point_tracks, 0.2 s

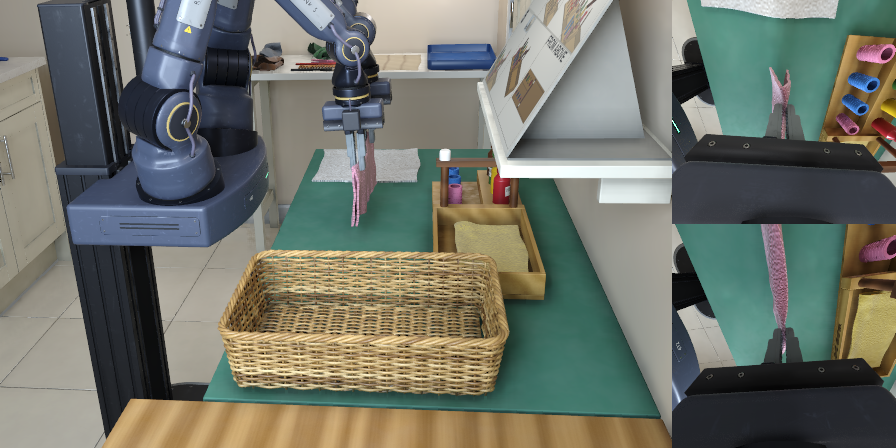R 42 -116 1456, 10 92 38, 99 -3 -16, 5. L 69 -187 1622, 10 92 38, 99 -3 -17, 6. Base. Camera 611, -4 -92 -39
0: (351.5, 101.3, 1.411)
1: (350.4, 162.9, 1.458)
2: (363.5, 162.2, 1.454)
10: (362.5, 80.4, 1.576)
11: (373.0, 135.6, 1.620)
12: (361.1, 136.2, 1.624)
base: (0.000, 0.000, 0.000)

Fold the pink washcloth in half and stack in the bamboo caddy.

0: (353.0, 101.9, 1.370)
1: (354.8, 165.3, 1.416)
2: (368.9, 163.9, 1.411)
10: (364.1, 80.8, 1.535)
11: (378.1, 136.8, 1.578)
12: (365.4, 138.2, 1.583)
